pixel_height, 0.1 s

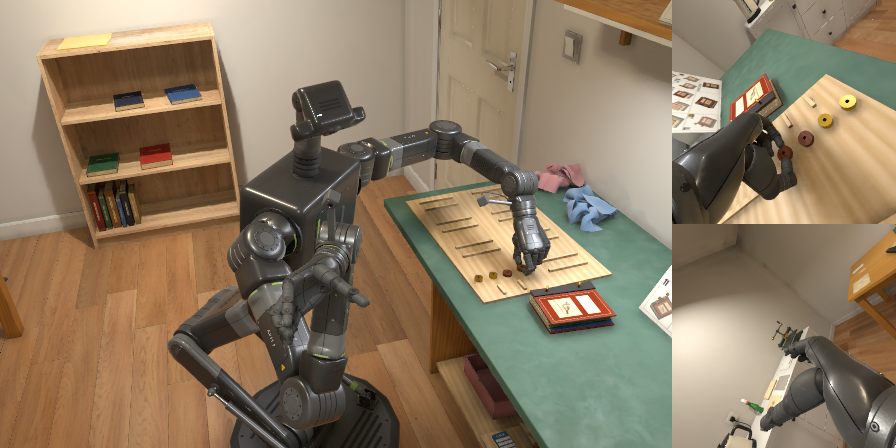R -49 565 695, 38 -4 -92, -92 0 -39, 96, tips 15 -12 123, 21 106 124, 4 106 125, -13 107 122, -28 104 102. L 424 943 1294, 0 100 0, -14 0 99, 9, tips 18 -30 107, 18 -63 108, 7 -44 66, -10 -41 58, -21 -40 53. Base. Camera 955, -3 51 86, 100 6 0

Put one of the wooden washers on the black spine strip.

R324311391500500500500 L522264027500500500491t500498499i501505498m500500499r499499499l500499499 B500500500
